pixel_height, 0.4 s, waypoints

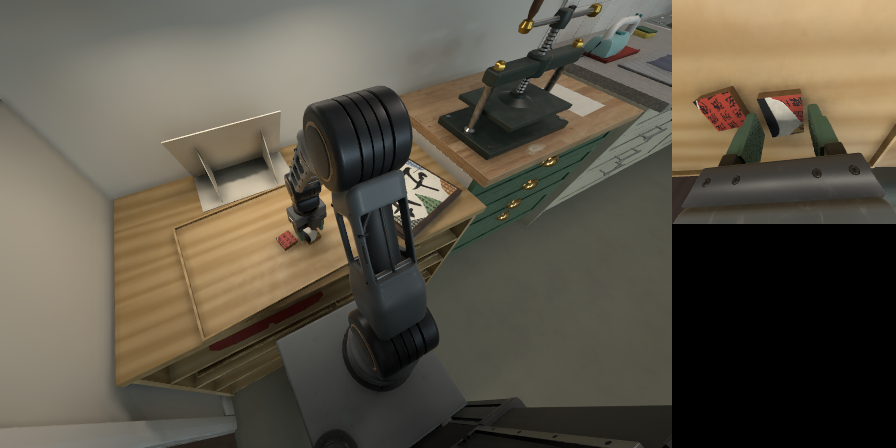R -80 628 438, 0 100 0, 81 0 58, 55. Base. Head -27 54. Camera 666, 0 81 59, 100 0 0

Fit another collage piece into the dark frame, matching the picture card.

R309230026500500500489
